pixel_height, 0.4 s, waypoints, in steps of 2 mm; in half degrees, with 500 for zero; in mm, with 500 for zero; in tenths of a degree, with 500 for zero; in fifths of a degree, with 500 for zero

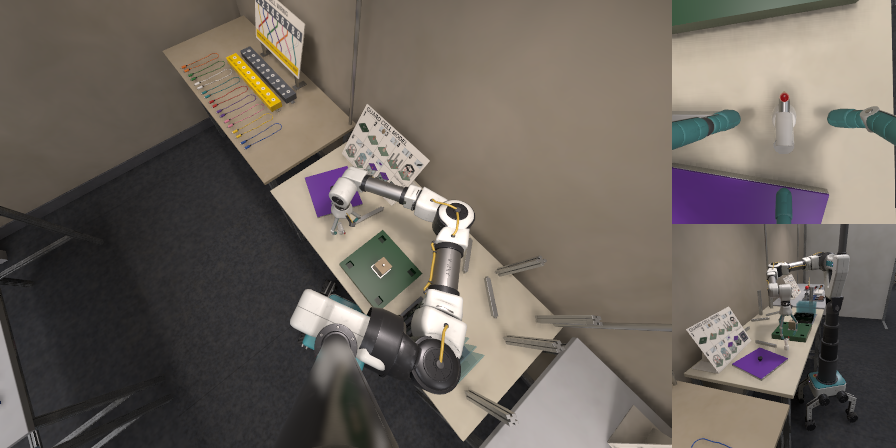R 21 1028 399, 0 100 0, -100 0 2, 86, tips 0 -50 199, 43 25 199, -43 25 200. Base. Head 24 69. Camera 1993, 0 93 36, 100 0 0

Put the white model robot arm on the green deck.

R340226459500502500491t500507500i495497500m504498500 B500500500
